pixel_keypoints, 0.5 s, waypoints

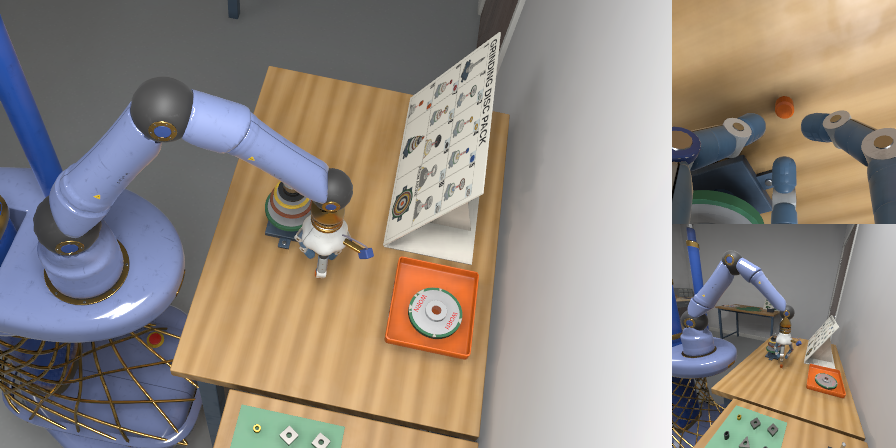R -30 70 1516, -9 51 85, -88 37 -31, 30, tips 0 -23 147, 19 11 147, -20 12 147. Base. Camera 1402, 8 -51 -86

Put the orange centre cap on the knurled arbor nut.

R487525530494560528470576528t500500500i500500500m501500500
